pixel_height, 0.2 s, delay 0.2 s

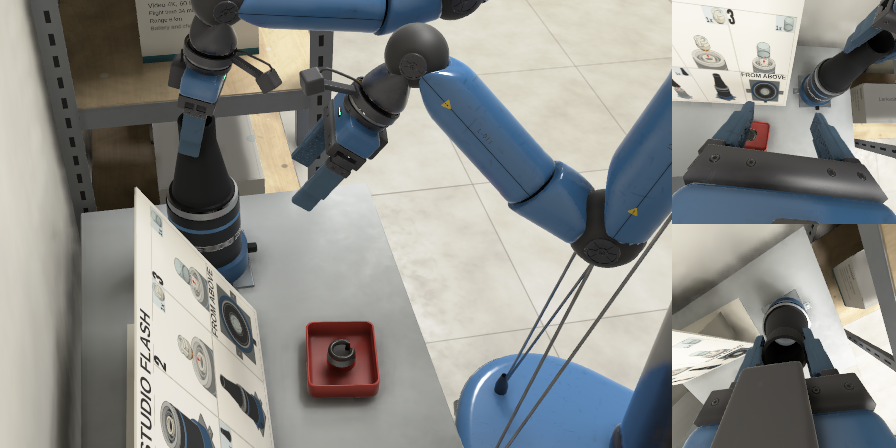R -175 772 1043, -21 98 2, 11 0 99, 52. L -15 742 915, -57 82 -2, -4 0 100, 80. Camera 1029, 2 67 74, 100 -3 0

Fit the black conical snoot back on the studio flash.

R194133256500543500491 L304176287
